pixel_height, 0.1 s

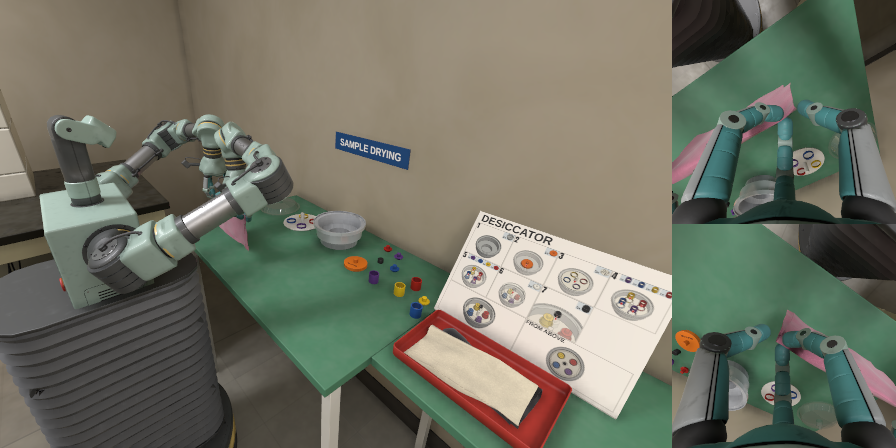R -276 437 940, 9 99 -11, -65 14 75, 13, tips 0 -26 146, 8 2 142, -8 2 142. L -420 435 1109, -9 99 10, -65 -14 75, 12, tips 0 26 147, 11 -3 143, -5 -1 141. Base. Camera 616, 1 44 90, 100 -3 0

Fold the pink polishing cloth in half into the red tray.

R243215180500500500487t500500500i493499496m507499496 L215194181500500500488t500500500i494501497m506502497 B500491500
